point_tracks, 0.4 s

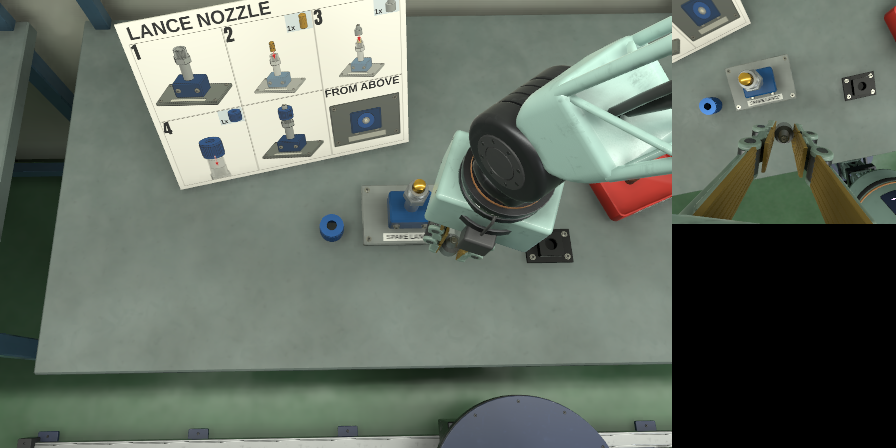R 165 26 759, 0 29 96, 94 32 -9, 28. Camera 894, 0 -30 -96
0: (472.3, 215.6, 0.644)
1: (435.0, 236.0, 0.761)
2: (467.5, 246.9, 0.756)

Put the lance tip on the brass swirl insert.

0: (450.3, 147.1, 0.625)
1: (417.8, 179.9, 0.742)
2: (446.9, 189.3, 0.738)
